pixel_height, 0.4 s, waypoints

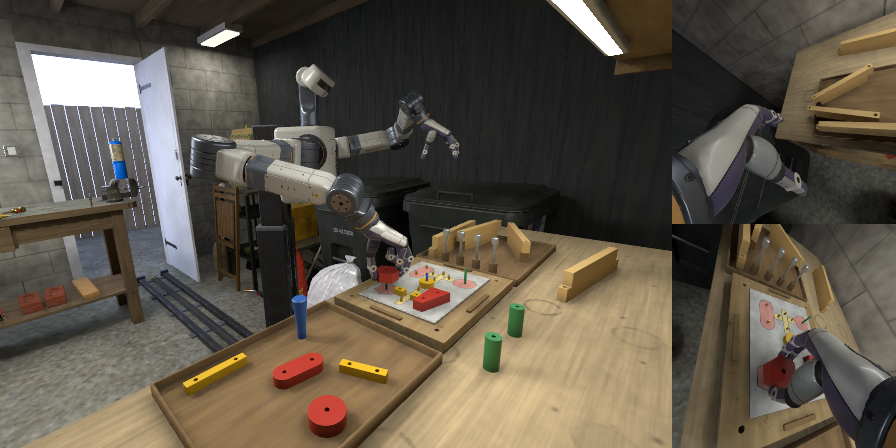R 111 307 736, -1 100 1, 97 1 25, 45, tips 15 15 124, 23 75 125, 6 75 125, -10 43 56, -22 42 51. L 385 70 1270, 0 100 0, -99 0 14, 96, tips 15 12 123, 21 -106 124, 4 -106 125, -13 -107 122, -28 -104 102. Base. Camera 384, -1 24 97, 100 4 0

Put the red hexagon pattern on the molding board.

R386274068500500500485t501522496i500489498m500489497r500500500l501500501 L438155314 B500500500
